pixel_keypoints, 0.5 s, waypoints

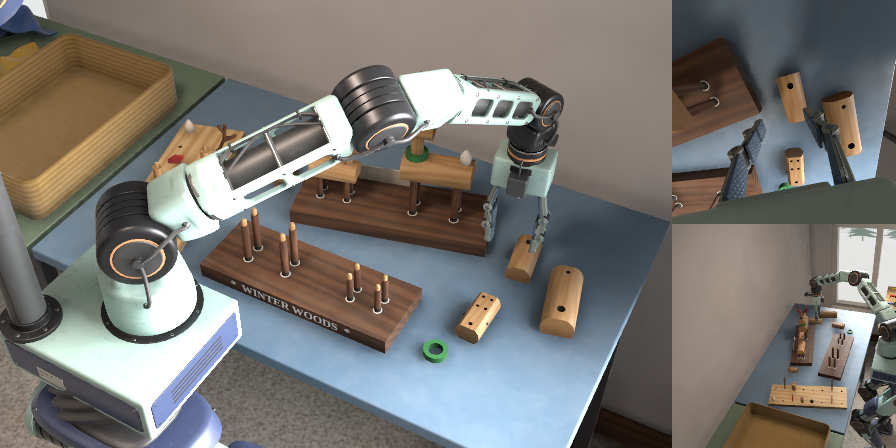R 313 19 1624, 0 74 67, 92 26 -29, 68. Base. Camera 1208, -2 -73 -68

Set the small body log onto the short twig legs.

R698451515665517515713535515 B500500500
